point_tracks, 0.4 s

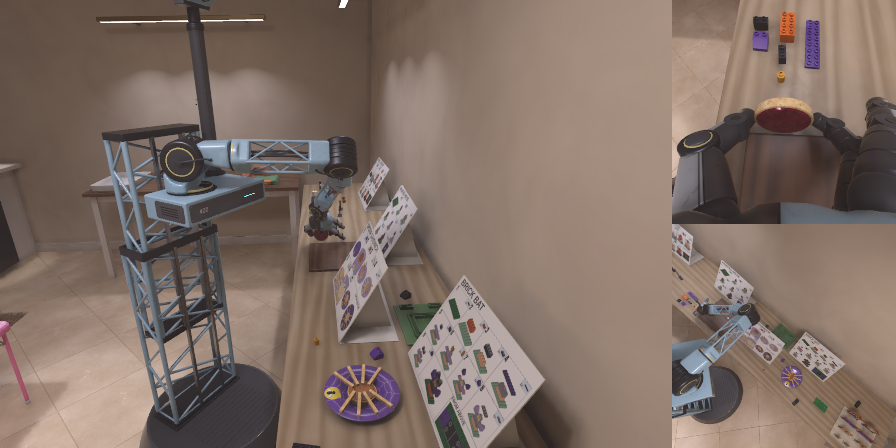R -75 47 2006, -2 47 88, 100 -4 4, 73, tips 0 -50 176, 30 111 168, 0 47 178, -30 111 168. Base. Camera 792, -2 -94 -34
0: (320.0, 221.0, 1.900)
1: (311.1, 232.6, 2.004)
2: (329.4, 231.9, 2.008)
3: (0.000, -0.050, 0.176)
4: (0.030, 0.111, 0.168)
5: (0.000, 0.047, 0.178)
6: (-0.030, 0.111, 0.168)
base: (0.000, 0.000, 0.000)

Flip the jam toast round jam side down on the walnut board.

0: (320.0, 222.3, 1.898)
1: (312.8, 235.2, 1.998)
2: (327.8, 234.7, 2.002)
3: (0.000, -0.047, 0.176)
5: (0.000, 0.042, 0.177)
6: (-0.030, 0.111, 0.167)
